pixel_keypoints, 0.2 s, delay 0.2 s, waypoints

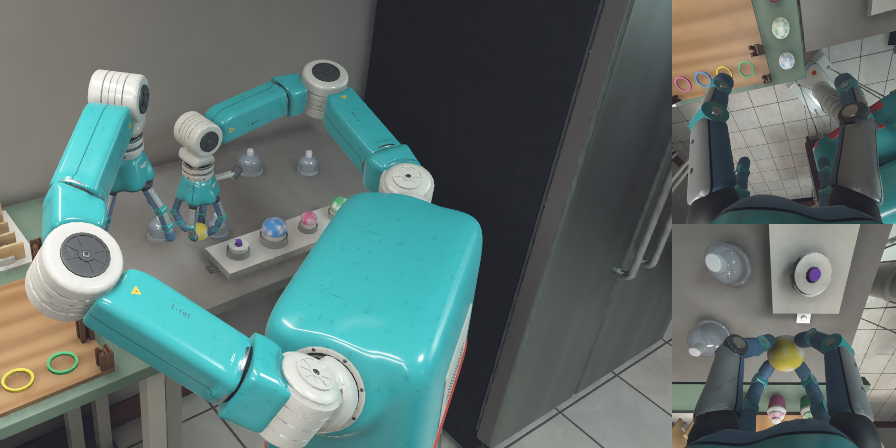R -277 8 1588, -10 82 57, -12 56 -82, 35, tips 0 -22 123, 24 0 123, 0 26 123, -24 0 123. L -322 -3 1224, -9 82 57, 33 -51 79, 126, tips 0 73 123, 73 0 123, 0 -73 123, -73 0 123. Base. Camera 1023, 10 -82 -57

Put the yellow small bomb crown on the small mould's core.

R399416507401483504395499511t500513495i484500494m500482493r516500494 L288395500317461500266533500 B501500500
